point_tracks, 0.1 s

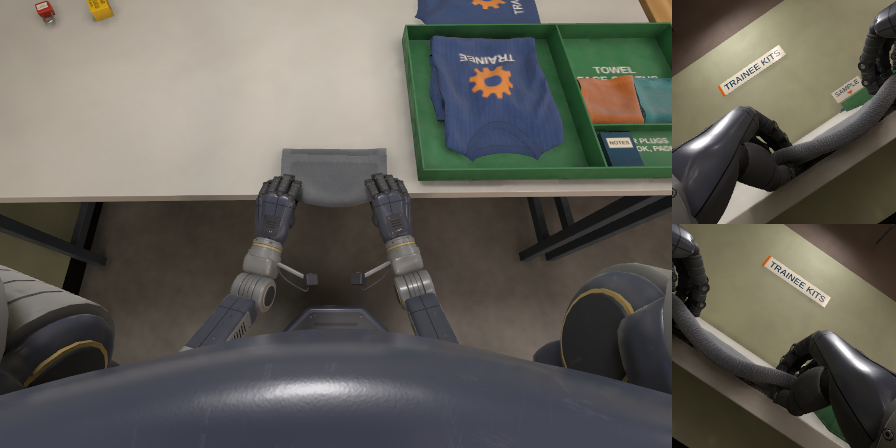R 78 -76 732, -21 -57 79, -14 -78 -61, 16, tips 15 32 124, 21 62 125, 4 63 125, -12 62 121, -28 63 109. L -89 -74 730, 20 -58 79, -12 79 60, 15, tips 16 -32 124, 21 -61 125, 4 -64 125, -12 -61 122, -28 -63 110. Base. Head 0 69. Camera 684, 0 -36 -93
0: (388.7, 219.3, 0.638)
1: (370.7, 195.4, 0.743)
2: (369.6, 181.7, 0.721)
3: (0.015, 0.032, 0.124)
4: (0.021, 0.062, 0.125)
5: (0.004, 0.063, 0.125)
6: (-0.012, 0.062, 0.121)
7: (-0.028, 0.063, 0.109)
10: (276.3, 220.6, 0.635)
11: (294.3, 196.2, 0.740)
12: (295.1, 182.9, 0.719)
13: (0.016, -0.032, 0.124)
14: (0.021, -0.061, 0.125)
15: (0.004, -0.064, 0.125)
16: (-0.012, -0.061, 0.122)
17: (-0.028, -0.063, 0.110)
base: (0.000, 0.000, 0.000)
head: (-0.001, 1.200)

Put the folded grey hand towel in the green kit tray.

0: (389.2, 220.3, 0.639)
1: (370.6, 194.8, 0.742)
2: (369.7, 184.4, 0.726)
3: (0.015, 0.035, 0.124)
4: (0.021, 0.058, 0.125)
5: (0.004, 0.059, 0.125)
6: (-0.012, 0.058, 0.121)
7: (-0.028, 0.061, 0.109)
10: (276.8, 221.8, 0.637)
11: (294.4, 195.8, 0.740)
12: (294.9, 185.6, 0.724)
13: (0.015, -0.035, 0.124)
14: (0.021, -0.057, 0.125)
15: (0.004, -0.060, 0.125)
16: (-0.012, -0.058, 0.122)
17: (-0.027, -0.060, 0.110)
